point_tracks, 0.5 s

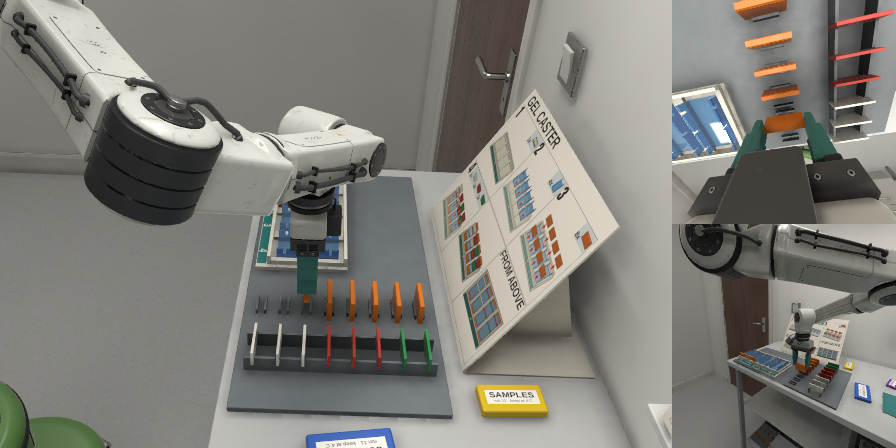R -42 72 997, -4 82 57, -1 57 -82, 55. Base. Camera 707, 5 -82 -57
0: (308.6, 204.1, 0.929)
1: (307.9, 255.9, 1.027)
2: (305.9, 287.2, 0.966)
base: (0.000, 0.000, 0.000)

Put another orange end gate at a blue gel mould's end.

0: (301.5, 151.5, 0.984)
1: (301.1, 208.5, 1.077)
2: (298.9, 231.7, 1.018)
